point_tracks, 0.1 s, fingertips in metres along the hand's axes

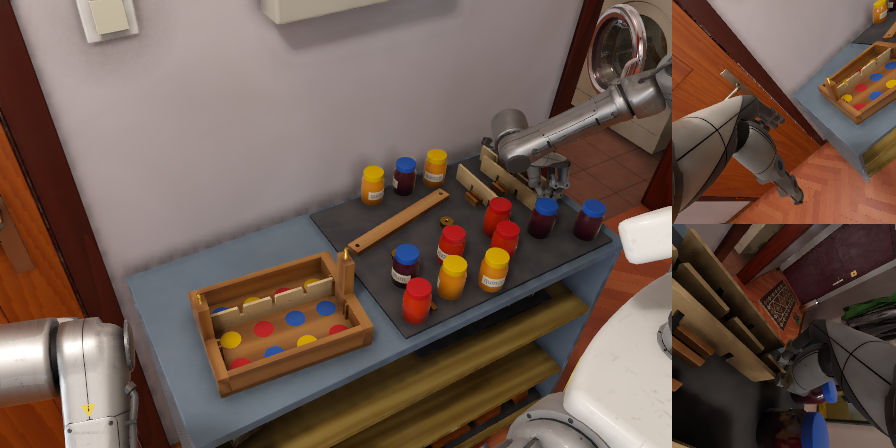R 500 -61 1398, 20 89 42, 87 -36 34, 1, tips 17 41 134, 26 58 136, 7 58 135, -11 44 66. L -326 208 770, -2 74 68, 35 64 -69, 104, tips 9 10 133, 25 -112 135, 7 -113 135, -11 -113 131. Base. Camera 944, 2 -74 -68
0: (544.0, 149.6, 1.348)
1: (543.5, 198.8, 1.395)
2: (550.3, 195.7, 1.402)
3 thumb: (0.017, 0.041, 0.134)
4 index: (0.026, 0.058, 0.136)
5 middle: (0.007, 0.058, 0.135)
6 ring: (-0.011, 0.044, 0.066)
10: (56.2, 326.0, 0.689)
11: (87.1, 424.7, 0.727)
12: (81.3, 346.1, 0.812)
13 thumb: (0.009, 0.010, 0.133)
14 index: (0.025, -0.112, 0.135)
15 middle: (0.007, -0.113, 0.135)
16 ring: (-0.011, -0.113, 0.131)
base: (0.000, 0.000, 0.000)

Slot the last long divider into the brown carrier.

0: (544.7, 149.8, 1.347)
1: (544.2, 199.0, 1.393)
2: (550.7, 196.0, 1.400)
3 thumb: (0.019, 0.056, 0.130)
4 index: (0.024, 0.049, 0.132)
5 middle: (0.006, 0.051, 0.132)
6 ring: (-0.011, 0.045, 0.063)
10: (56.4, 325.9, 0.688)
11: (87.3, 424.6, 0.727)
12: (81.5, 346.1, 0.812)
